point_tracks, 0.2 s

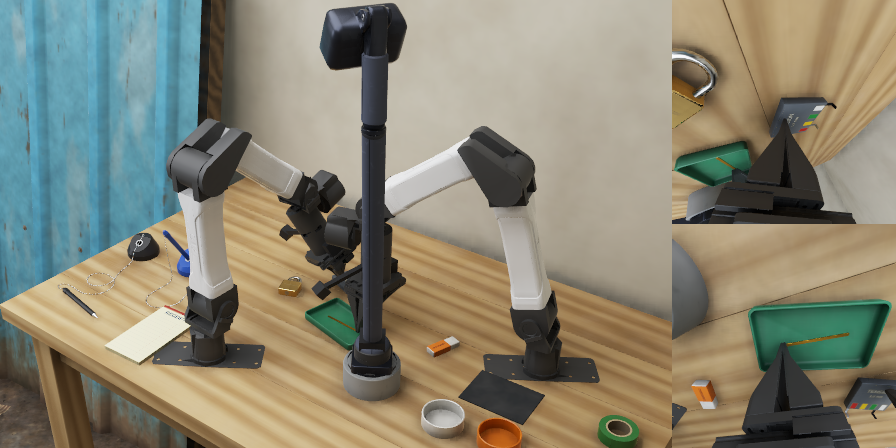R 44 194 1642, 0 88 48, -74 -33 59, 0. L 7 107 1785, 51 76 39, 73 -63 27, 0. Camera 984, 0 -87 -49
0: (359.3, 271.5, 1.585)
1: (362.2, 327.6, 1.636)
2: (354.2, 323.4, 1.648)
10: (307.7, 230.4, 1.738)
11: (341.9, 271.7, 1.788)
12: (334.7, 278.0, 1.783)

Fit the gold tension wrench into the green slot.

0: (360.0, 271.7, 1.584)
1: (363.2, 327.9, 1.635)
2: (355.1, 323.8, 1.647)
10: (307.7, 230.4, 1.738)
11: (341.8, 271.7, 1.788)
12: (334.7, 278.0, 1.783)
